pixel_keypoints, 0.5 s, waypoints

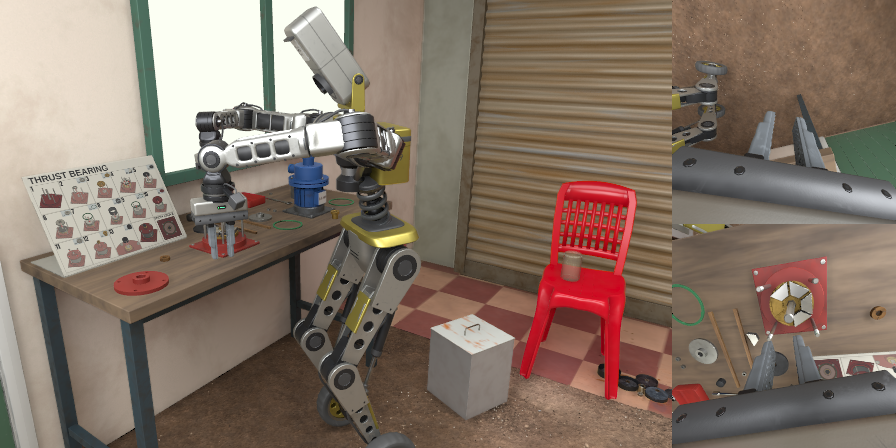R -374 -115 1673, 6 93 37, -51 34 -79, 24. L -246 60 1149, 0 95 31, -91 13 -39, 24. Base. Camera 591, 0 -95 -31

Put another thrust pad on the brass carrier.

R386406569395456563388461562 L383460500 B500500500
